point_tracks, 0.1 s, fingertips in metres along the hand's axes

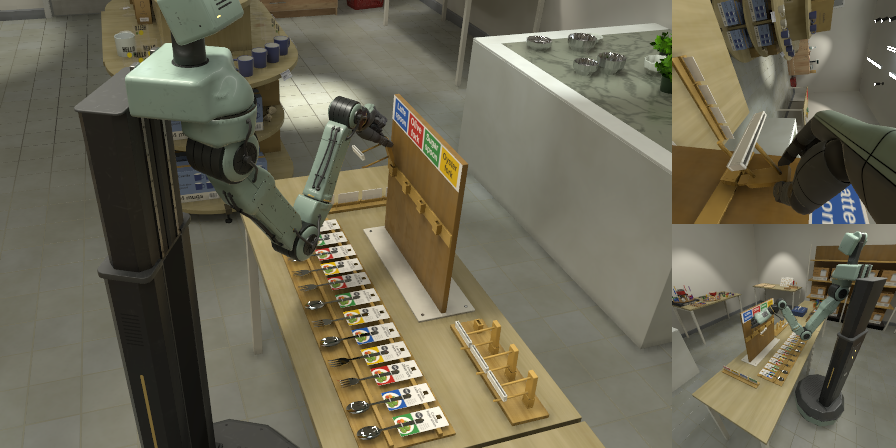R 140 -239 1889, 69 45 56, -24 -59 77, 7, tips 14 39 148, 22 76 150, 9 53 79, -14 51 70. Base. Camera 1201, 2 -83 -55
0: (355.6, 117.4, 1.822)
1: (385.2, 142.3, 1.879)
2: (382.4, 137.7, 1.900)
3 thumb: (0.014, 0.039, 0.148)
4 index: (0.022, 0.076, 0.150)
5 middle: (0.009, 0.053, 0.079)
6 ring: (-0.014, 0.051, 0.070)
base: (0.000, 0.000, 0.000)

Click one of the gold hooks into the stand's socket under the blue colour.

0: (352.3, 118.3, 1.820)
1: (381.6, 142.6, 1.880)
2: (379.6, 139.1, 1.895)
3 thumb: (0.017, 0.052, 0.145)
4 index: (0.023, 0.063, 0.146)
5 middle: (0.009, 0.054, 0.077)
6 ring: (-0.014, 0.052, 0.068)
